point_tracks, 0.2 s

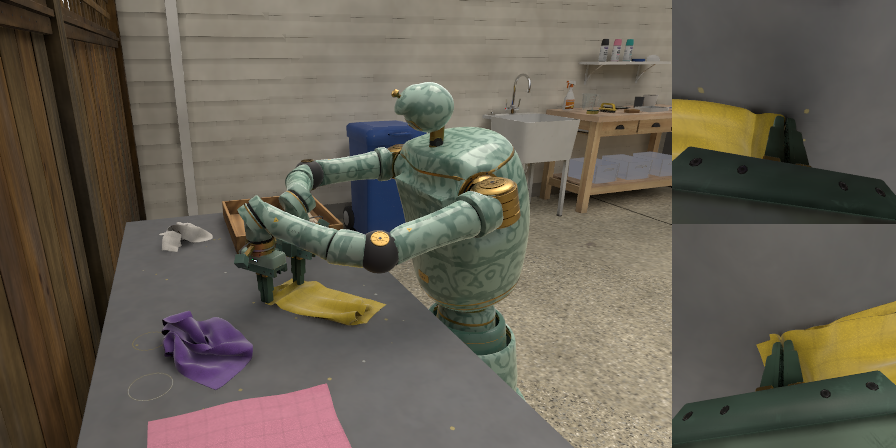R -98 144 1239, -1 95 30, 82 18 -54, 3. L -167 177 1152, 6 94 34, -81 -15 56, 3. Base. Camera 563, 0 -94 -33
0: (296.9, 234.6, 1.204)
1: (294.2, 277.1, 1.246)
2: (300.9, 279.2, 1.233)
10: (260.6, 250.3, 1.111)
11: (262.5, 294.6, 1.158)
12: (269.5, 296.9, 1.145)
base: (0.000, 0.000, 0.000)

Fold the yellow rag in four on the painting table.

0: (297.0, 234.3, 1.202)
1: (294.3, 276.8, 1.245)
2: (301.2, 278.9, 1.232)
10: (260.5, 250.3, 1.110)
11: (262.7, 294.7, 1.157)
12: (269.8, 297.0, 1.144)
